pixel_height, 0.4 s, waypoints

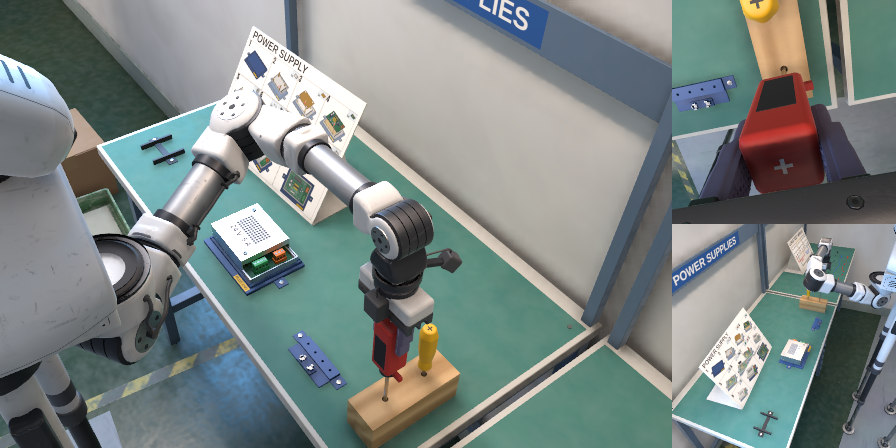R 85 851 633, 0 100 -1, 59 -1 -81, 42. Base. Camera 1094, 0 70 72, 100 0 0

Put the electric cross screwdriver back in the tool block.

R390337238500500500490 B500500500
